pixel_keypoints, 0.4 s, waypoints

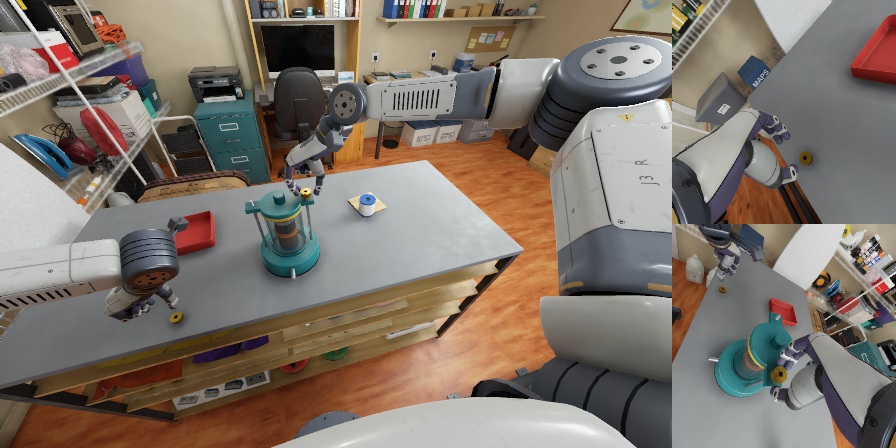R -73 -85 555, 1 70 71, -99 -10 11, 33, tips 15 23 125, 24 70 125, 7 70 126, -10 41 65, -22 40 59. L -395 180 500, 0 70 71, 100 0 0, 40, tips 15 -19 124, 23 -74 125, 6 -75 125, -10 -40 66, -21 -39 60. Base. Camera 568, 0 -70 -71

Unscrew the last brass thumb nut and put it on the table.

R463378497476455478463441516t500500500i500500500m500500500r500499501l501499501 L287575500338618500308618500t500501500i500500499m500499500r500500500l500500500 B500500500
